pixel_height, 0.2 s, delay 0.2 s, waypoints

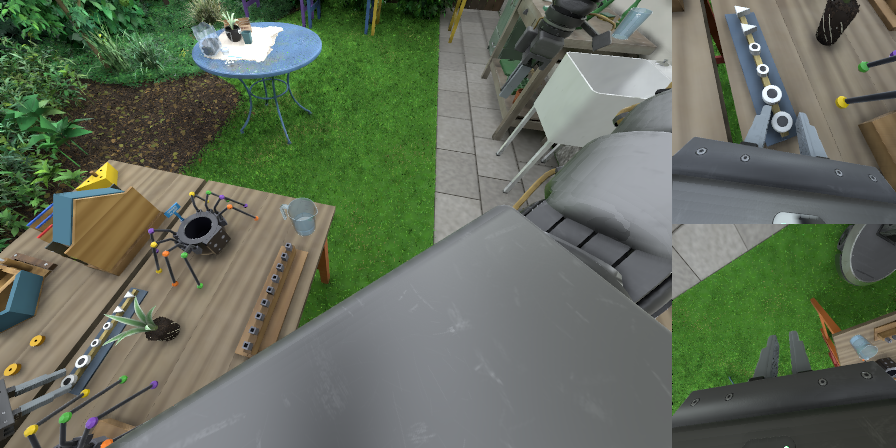R 429 292 586, -12 99 6, -45 0 -89, 16. L -677 675 -31, 48 70 53, 74 0 -67, 36. Base. Camera 718, 0 84 54, 100 0 0

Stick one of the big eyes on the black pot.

R506089426 L062381039500500501500 B500500500
